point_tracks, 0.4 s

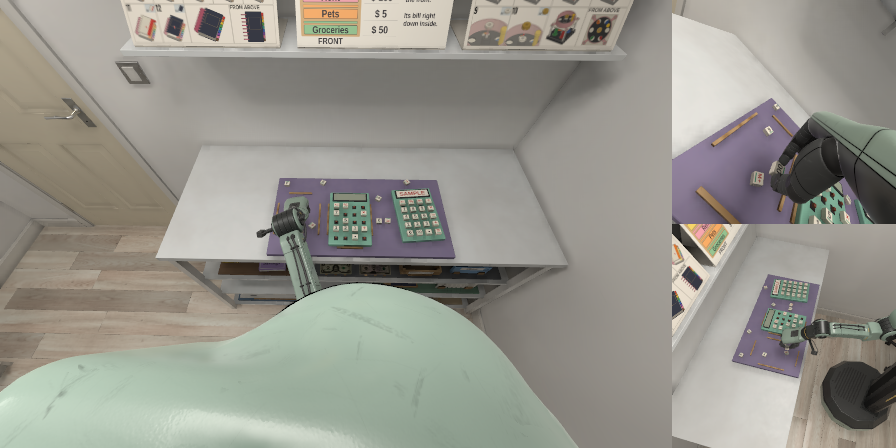R -134 -7 967, 12 43 89, -10 -89 45, 6, tips 20 39 148, 21 74 150, 8 54 76, -13 52 68. Base. Camera 1754, 0 -53 -85
0: (289.8, 204.9, 0.860)
1: (298.8, 224.2, 0.961)
2: (298.6, 217.9, 0.973)
3: (0.020, 0.039, 0.148)
4: (0.021, 0.074, 0.150)
5: (0.008, 0.054, 0.076)
6: (-0.013, 0.052, 0.068)
base: (0.000, 0.000, 0.000)

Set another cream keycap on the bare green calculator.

0: (301.0, 205.7, 0.858)
1: (309.1, 225.5, 0.957)
2: (310.4, 220.7, 0.966)
3: (0.021, 0.052, 0.145)
4: (0.023, 0.060, 0.146)
